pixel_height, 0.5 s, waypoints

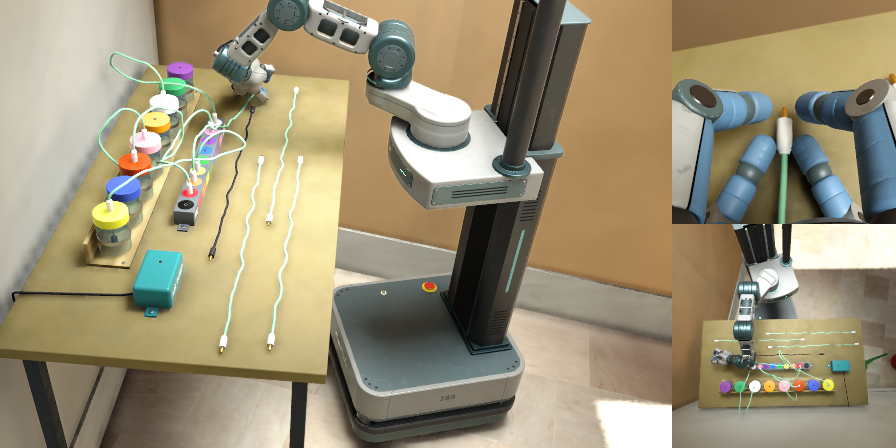R -163 1023 1976, 22 60 77, 56 57 -60, 28, tips 0 -25 157, 25 0 157, 0 22 156, -22 0 157. Base. Camera 1049, 4 61 79, 100 -6 0

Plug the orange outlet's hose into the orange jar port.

R257085021501500499483t500510497i487500496m500490497r511500497 B500500500
